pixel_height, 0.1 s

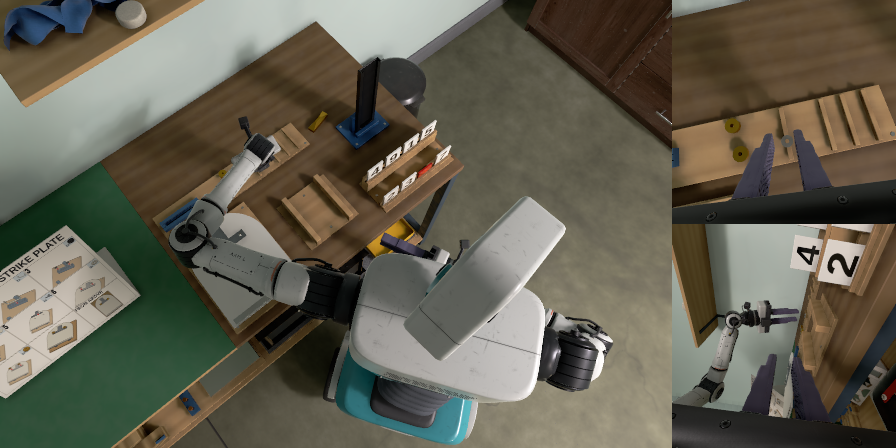R 126 1286 439, -89 -1 46, 0 100 1, 22. L -260 1322 699, -24 91 34, 82 0 57, 29. Base. Camera 1388, -1 94 35, 100 1 0

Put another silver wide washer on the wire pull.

R385239102500500500500 L251160064501500501500 B500500500
